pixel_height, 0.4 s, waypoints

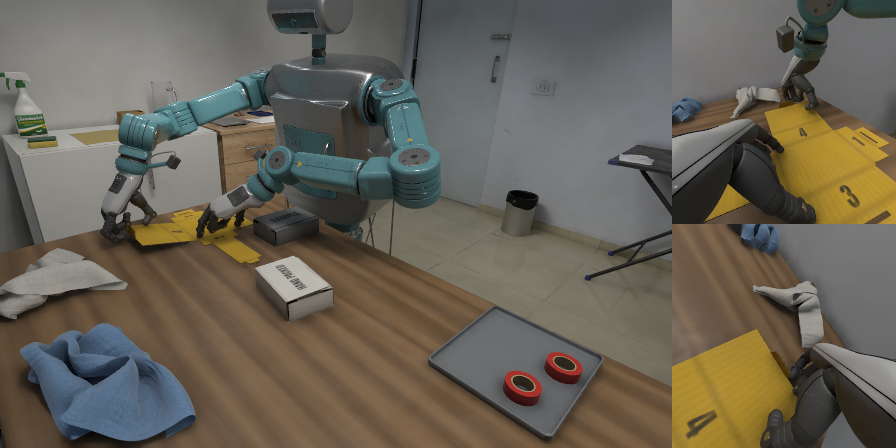R -436 397 813, 9 97 23, -52 24 -82, 30, tips 16 16 107, 16 78 108, 6 44 74. L -257 393 847, -37 84 40, 73 0 69, 55, tips 16 1 125, 15 -95 125, 6 -44 74. Base. Camera 408, 1 40 91, 100 -3 0

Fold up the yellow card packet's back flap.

R145228015499500501499t500501500i500500500m500500500 L219230008500500500485t495496499i499502500m500500500 B500500500
